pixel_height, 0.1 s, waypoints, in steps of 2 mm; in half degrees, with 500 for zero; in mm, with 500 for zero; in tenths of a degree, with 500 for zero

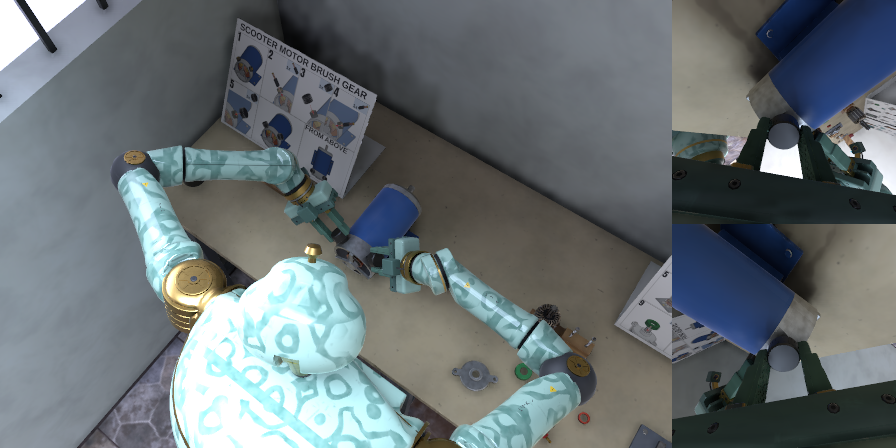R 23 1238 525, -57 70 43, 2 53 -85, 33. L -66 1239 595, 56 71 -43, 81 -58 11, 33. Base. Camera 2143, -5 89 44, 100 6 0

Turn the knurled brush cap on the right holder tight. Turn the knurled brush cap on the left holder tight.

R376259452482523513467 L335232452518523486468 B500500499
